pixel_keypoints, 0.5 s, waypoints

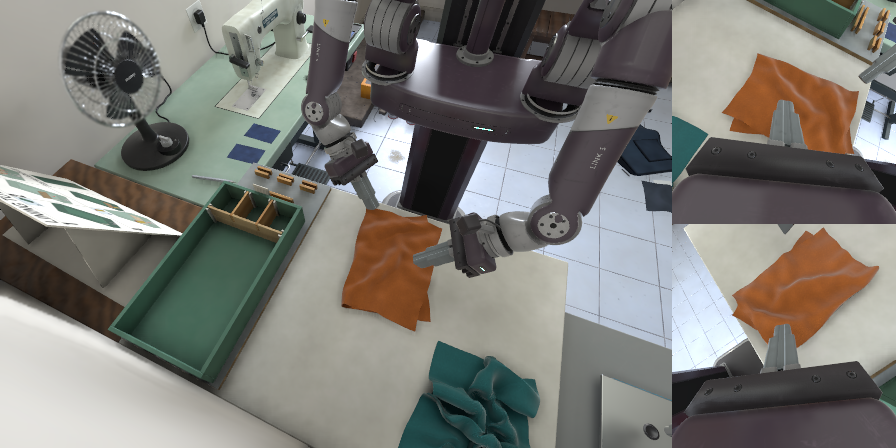R 77 -46 718, 47 82 34, -75 57 -33, 0. L 163 68 625, -71 34 62, 7 -84 54, 0. Base. Camera 657, -4 -54 -84

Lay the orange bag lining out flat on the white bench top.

R532418521548486544538493546 L625587547567616518570631518 B500500500
